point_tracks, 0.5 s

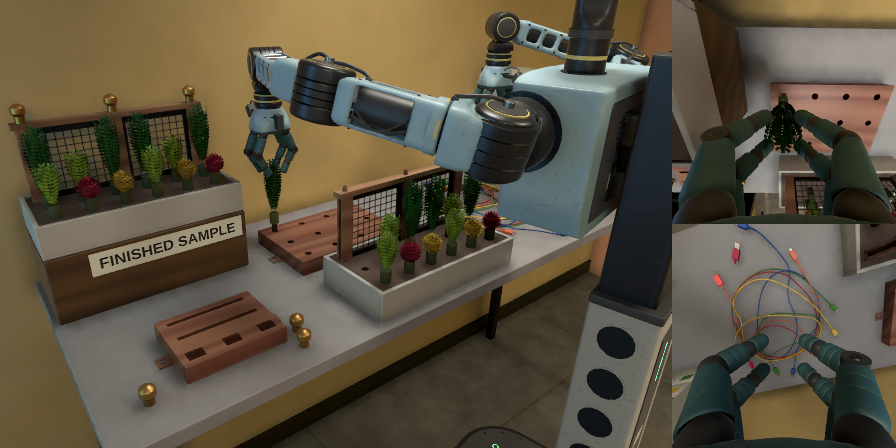R 393 -264 1314, 0 91 41, -93 15 -34, 30, tips 19 -23 131, 19 23 131, -19 23 131, -19 -24 131. L -142 -127 1152, 0 91 41, 80 -25 54, 22, tips 19 18 132, 19 -20 131, -19 -19 131, -19 19 131. Base. Camera 552, 0 -91 -41
0: (496.0, 69.7, 1.266)
1: (498.2, 117.8, 1.323)
2: (481.8, 119.5, 1.306)
3: (0.019, -0.023, 0.131)
4: (0.019, 0.023, 0.131)
5: (-0.019, 0.023, 0.131)
6: (-0.019, -0.024, 0.131)
10: (267.9, 111.7, 1.103)
11: (279.0, 164.0, 1.164)
12: (262.6, 167.5, 1.141)
13: (0.019, 0.018, 0.132)
14: (0.019, -0.020, 0.131)
15: (-0.019, -0.019, 0.131)
16: (-0.019, 0.019, 0.131)
base: (0.000, 0.000, 0.000)

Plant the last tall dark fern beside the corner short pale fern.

0: (496.0, 69.7, 1.266)
1: (498.1, 117.8, 1.323)
2: (481.9, 119.5, 1.306)
10: (288.5, 70.8, 1.032)
11: (296.3, 129.3, 1.088)
12: (285.0, 131.1, 1.075)
13: (0.019, 0.013, 0.130)
14: (0.019, -0.014, 0.130)
15: (-0.019, -0.012, 0.130)
16: (-0.019, 0.015, 0.130)
